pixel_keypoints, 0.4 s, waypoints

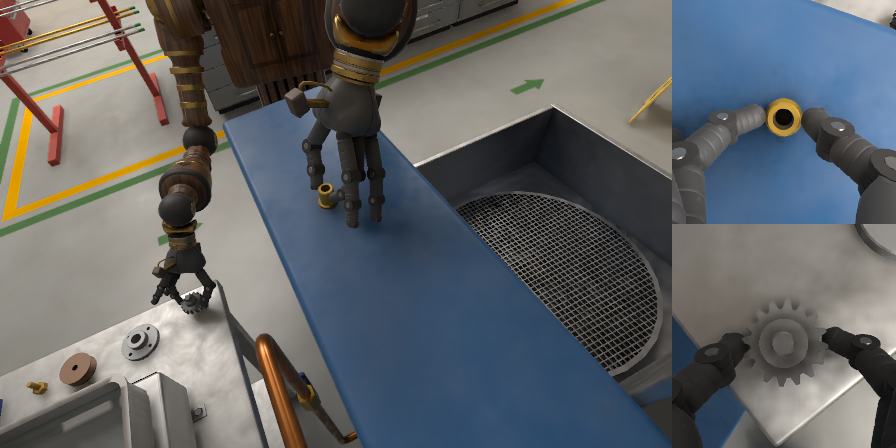R -356 188 909, 1 94 33, -97 -6 22, 49, tips 0 -34 145, 23 89 140, 0 33 146, -23 87 141. L -13 -53 518, -24 84 48, -63 -51 58, 23, tips 0 21 145, 23 -81 144, 0 -20 146, -23 -79 145. Camera 919, -14 -62 -78

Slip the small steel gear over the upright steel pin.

R352550512369617514349613510t500510498i500501499m500487497r500501500 L511316500484436492497451509t500492498i500500500m500512496r500500500
